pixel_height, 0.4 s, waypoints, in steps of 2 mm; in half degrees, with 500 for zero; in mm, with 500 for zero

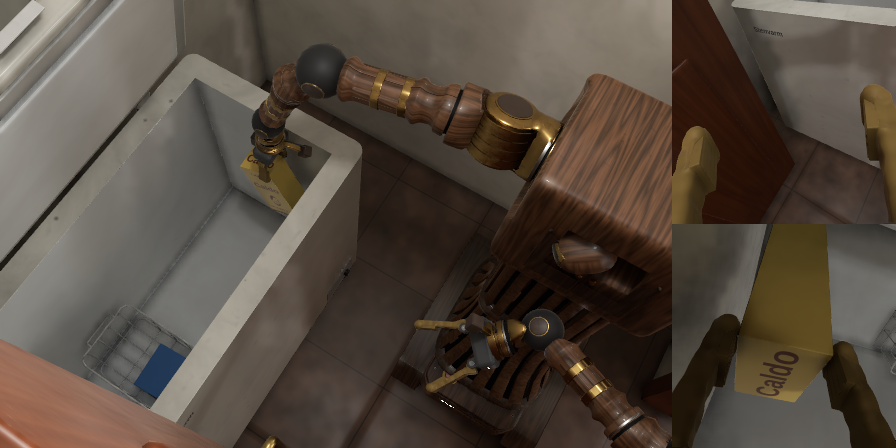R -164 1461 757, -5 100 4, -50 0 -87, 61. L 158 1241 248, -90 42 -12, -14 0 99, 100. Camera 2186, -1 93 38, 100 1 0

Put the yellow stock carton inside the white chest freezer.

R276181312500500500493 L421365421500500500499
